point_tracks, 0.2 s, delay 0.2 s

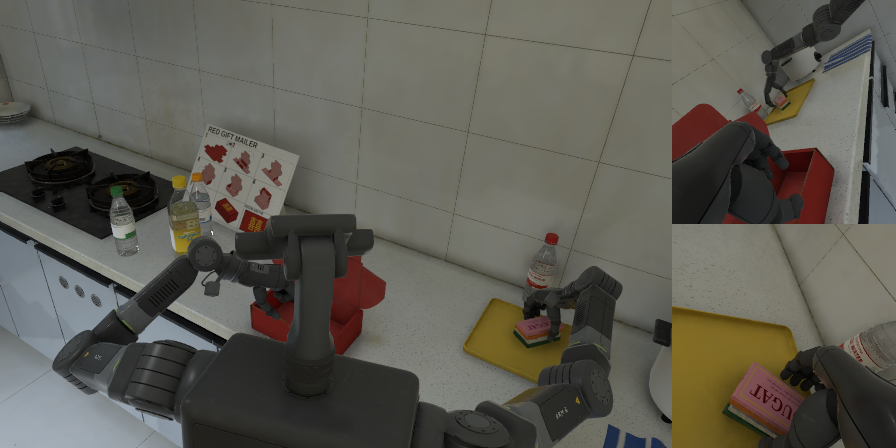R 510 254 1301, -4 86 51, -34 -49 80, 69, tips 15 5 124, 21 88 125, 4 89 125, -13 89 122, -28 91 109. L -110 193 1154, 33 81 49, -94 32 11, 19, tips 15 -23 124, 16 -71 125, 6 -43 75, -10 -40 66, -21 -39 59. Base. Camera 1702, 4 -86 -51
0: (550.6, 286.3, 1.240)
1: (550.5, 336.3, 1.266)
2: (527.3, 313.3, 1.337)
3: (0.015, 0.005, 0.124)
4: (0.021, 0.088, 0.125)
5: (0.004, 0.089, 0.125)
6: (-0.013, 0.089, 0.122)
7: (-0.028, 0.091, 0.109)
10: (264.0, 268.7, 1.095)
11: (277.1, 312.7, 1.156)
12: (293.5, 307.5, 1.152)
13: (0.015, -0.023, 0.124)
14: (0.016, -0.071, 0.125)
15: (0.006, -0.043, 0.075)
16: (-0.010, -0.040, 0.066)
17: (-0.021, -0.039, 0.059)
base: (0.000, 0.000, 0.000)

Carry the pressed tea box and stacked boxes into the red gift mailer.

0: (548.7, 292.3, 1.250)
1: (548.7, 341.9, 1.275)
2: (525.7, 318.7, 1.347)
4: (0.021, 0.089, 0.125)
6: (-0.013, 0.090, 0.122)
7: (-0.028, 0.091, 0.108)
10: (264.0, 268.7, 1.095)
11: (277.1, 312.7, 1.156)
12: (293.5, 307.4, 1.152)
14: (0.015, -0.071, 0.125)
15: (0.006, -0.044, 0.075)
